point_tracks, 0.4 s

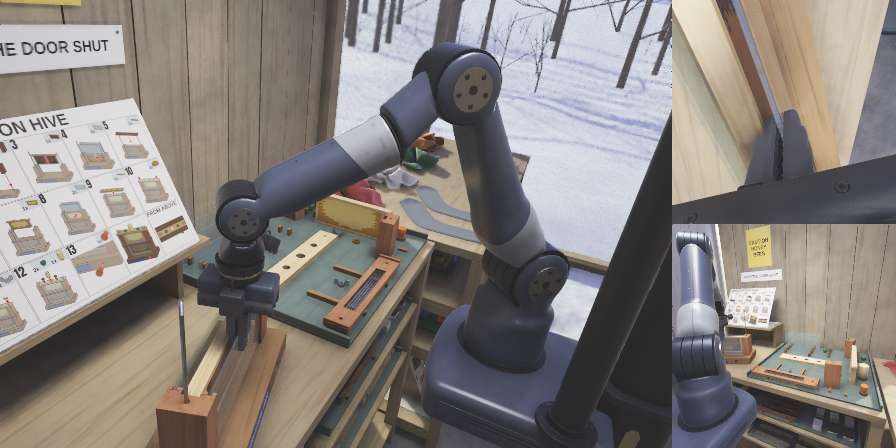R -153 182 728, -11 90 43, 99 15 -5, 3. Base. Camera 639, 9 -90 -43
0: (238.7, 274.2, 0.676)
1: (229.8, 338.3, 0.728)
2: (244.5, 340.7, 0.727)
base: (0.000, 0.000, 0.000)

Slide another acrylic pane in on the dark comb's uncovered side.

0: (239.3, 275.1, 0.676)
1: (226.4, 338.4, 0.729)
2: (250.5, 342.1, 0.727)
